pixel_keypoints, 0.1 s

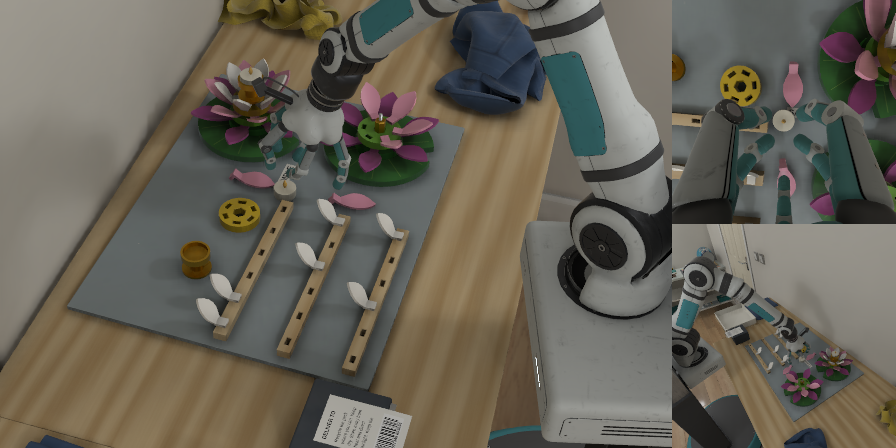R -72 -103 1740, -36 60 71, 86 -8 50, 78, tips 0 -36 146, 35 -12 147, 12 16 146, -49 68 147, -19 -6 147. Base. Camera 1246, 3 -71 -71

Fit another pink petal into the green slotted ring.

R492340504457432506506412501i500500500m500500500r500500499l500500500 B500500500
